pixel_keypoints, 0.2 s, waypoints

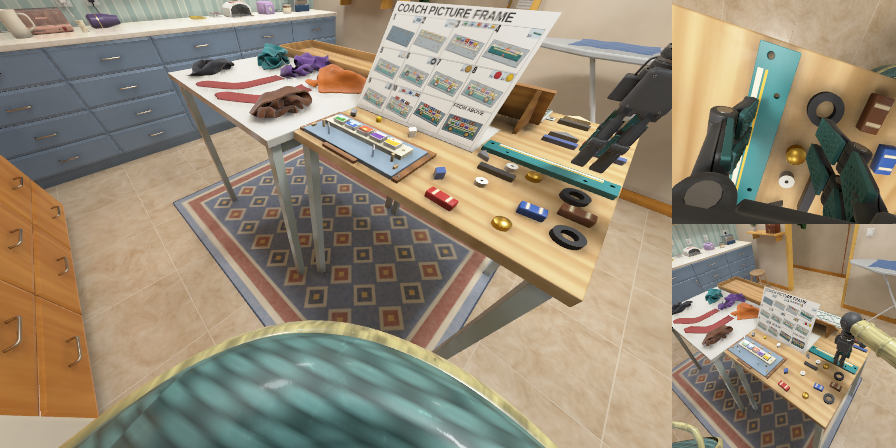R 526 -142 453, -1 67 74, -73 50 -46, 63. Base. Camera 1135, 0 -67 -74

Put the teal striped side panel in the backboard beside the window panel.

R848298481783387485776410484
